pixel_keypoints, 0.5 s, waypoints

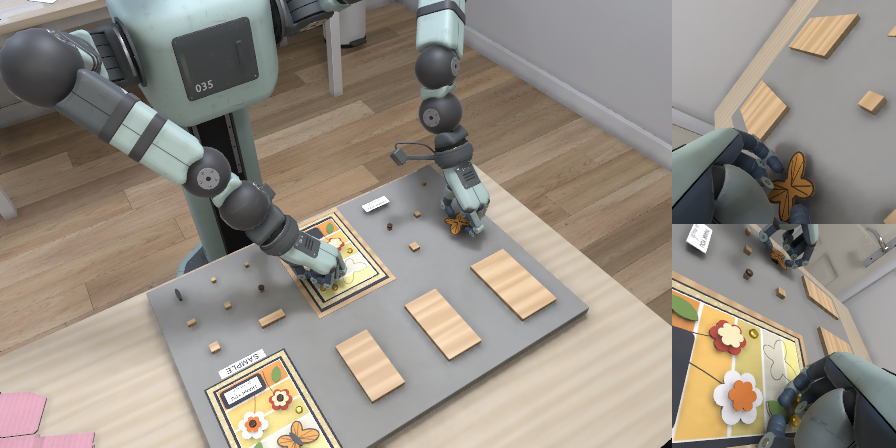R -24 93 873, 5 68 73, 99 8 -15, 3, tips 13 26 89, 16 48 90, 6 36 58, -8 35 51. L 218 2 935, 5 68 73, -51 -61 60, 22, tips 13 -15 91, 14 -62 91, 6 -37 59, -8 -34 52. Base. Camera 1516, -5 -68 -73

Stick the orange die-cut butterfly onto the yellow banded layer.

R479511503472582505497586501t500487501i498516500m500500504r500499503 L631425500615491499629510502t500498500i500502500m500500499r500499499 B500500500
